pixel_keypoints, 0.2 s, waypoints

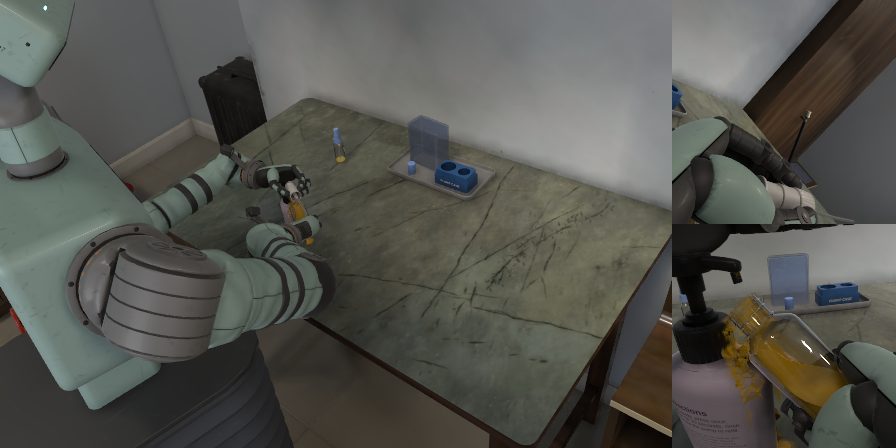R -76 8 1325, -17 6 98, 92 -35 18, 0, tips -6 14 97, 17 29 65, 5 24 60. L -86 -67 1209, 35 57 -75, -93 32 -19, 14, tips 14 -25 104, 17 -51 104, 4 -53 106. Base. Camera 887, -14 -76 -64

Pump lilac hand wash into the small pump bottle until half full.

R475504493461511493472505494t500500500i500502493m500503494 L439392486451440488461435486t500490497i500506498m500505498 B500500500
